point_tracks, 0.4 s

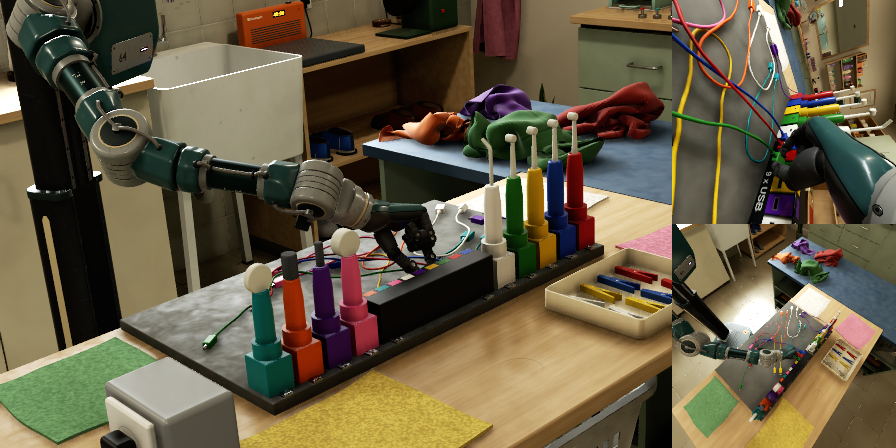R 141 69 1674, 55 83 0, 67 -44 60, 2, tips 19 35 123, 17 61 125, 7 45 63, -10 42 56, -22 42 51. Base. Camera 710, -8 -94 -34
0: (382.2, 203.6, 1.675)
1: (419.6, 270.2, 1.668)
2: (428.3, 263.6, 1.681)
3: (0.019, 0.035, 0.123)
4: (0.017, 0.061, 0.125)
5: (0.007, 0.045, 0.063)
6: (-0.010, 0.042, 0.056)
7: (-0.022, 0.042, 0.051)
base: (0.000, 0.000, 0.000)

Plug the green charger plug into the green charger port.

0: (384.0, 204.6, 1.672)
1: (421.9, 270.9, 1.666)
2: (429.8, 265.0, 1.678)
3: (0.021, 0.063, 0.111)
4: (0.021, 0.033, 0.112)
6: (-0.010, 0.042, 0.057)
7: (-0.021, 0.041, 0.052)
base: (0.000, 0.000, -0.001)
